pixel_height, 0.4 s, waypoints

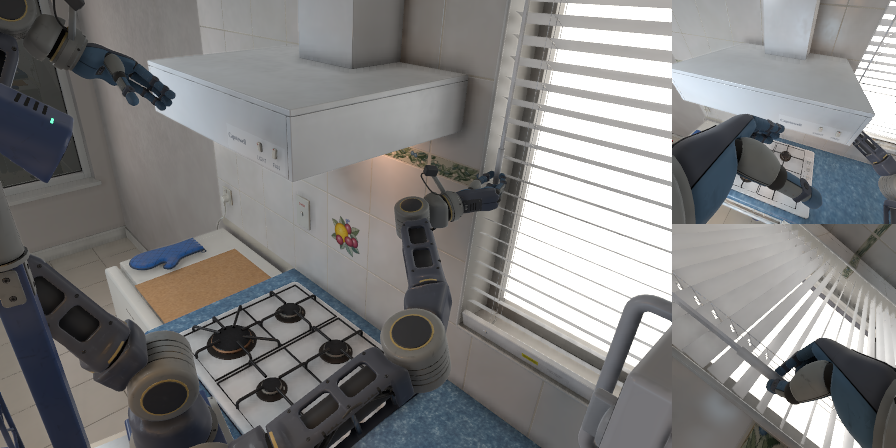R 349 393 964, 55 -26 80, 82 0 -57, 0, tips 13 31 104, 13 50 105, 6 37 53, -9 35 48. L -295 183 772, 71 65 -27, -21 -17 -96, 81, tips 13 10 103, 18 -89 104, 3 -89 105, -11 -90 102. Camera 1041, 0 47 88, 100 -1 0

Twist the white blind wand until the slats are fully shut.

R494175649501543500501t504529485i506473486m500500500r500500500 L150097859500500500500
